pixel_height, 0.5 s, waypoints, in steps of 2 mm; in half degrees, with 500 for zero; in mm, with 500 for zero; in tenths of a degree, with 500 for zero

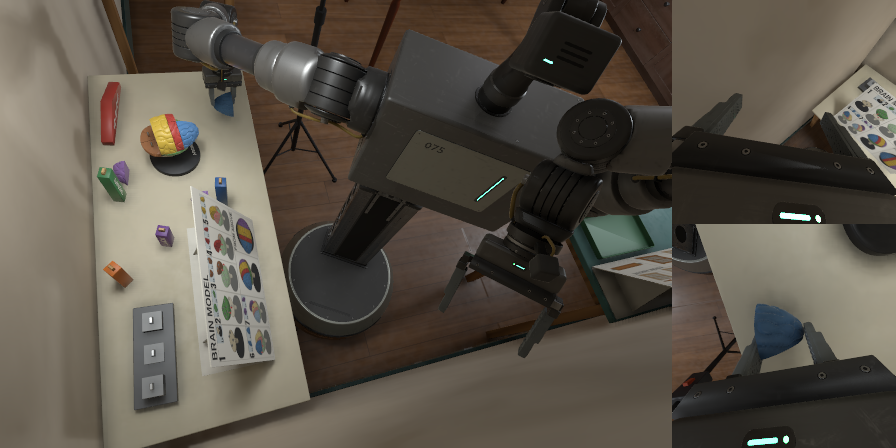R -147 1089 878, -2 99 -13, -95 -6 -32, 54. L 333 524 88, -19 71 -68, -78 32 54, 110. Base. Camera 1955, 19 90 39, 98 -21 0

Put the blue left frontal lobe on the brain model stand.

R217099445496569496497 L483323715 B500500500
